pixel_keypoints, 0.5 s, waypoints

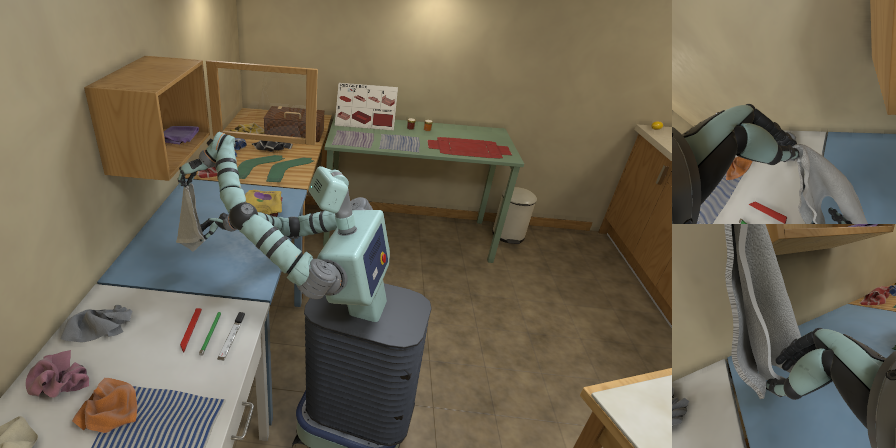R -512 46 1802, -72 69 -6, -52 -48 70, 24, tips 12 21 104, 17 57 105, 4 58 105. L -532 -145 1686, -37 67 64, 77 -17 62, 0, tips 13 -31 106, 18 -43 106, 7 -44 106. Base. Camera 1227, 5 -84 -54

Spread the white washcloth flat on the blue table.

R387485496367523494362512498t500500501i500500499m499500499 L356399500t503469485i498520490m497511494 B500500500
